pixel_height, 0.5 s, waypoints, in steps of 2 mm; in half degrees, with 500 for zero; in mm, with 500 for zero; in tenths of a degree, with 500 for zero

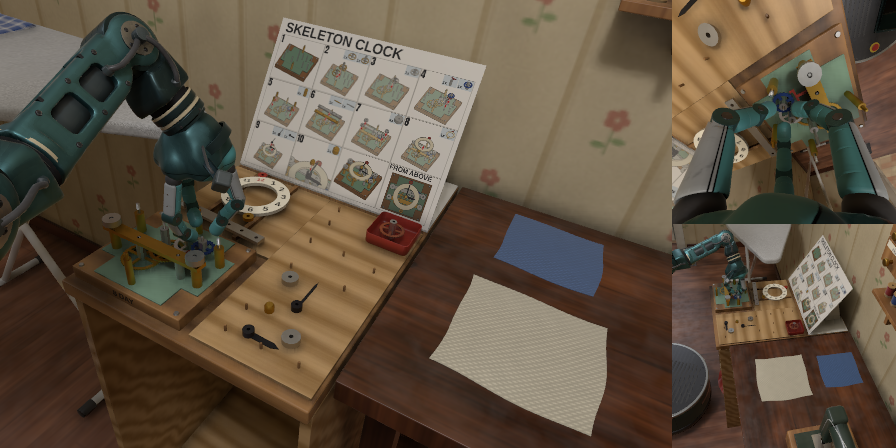R -149 419 559, 0 100 0, -100 0 -4, 21, tips 0 -19 153, 16 9 153, -16 9 152. Base. Camera 1263, 5 58 81, 100 -9 0

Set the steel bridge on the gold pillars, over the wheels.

R208183438499435500514t500493500i506504500m494503500 B500500500
